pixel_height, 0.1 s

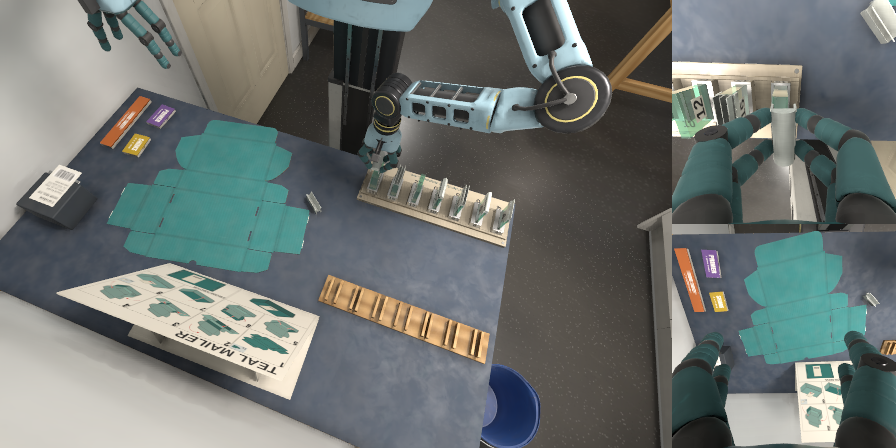R -369 420 576, 0 100 0, 94 0 -35, 112, tips 19 -66 131, 19 66 131, -19 66 131, -19 -66 131. L 123 704 523, -1 100 0, -94 -1 33, 17, tips 19 16 130, 19 -17 130, -19 -16 131, -19 17 130. Base. Camera 830, 2 90 43, 100 -2 0

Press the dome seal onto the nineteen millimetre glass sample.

R138046410500500500500i500500500m500500500r500500500 L379163120499502499485t500474487i500538476m500538475r500463477 B500500500
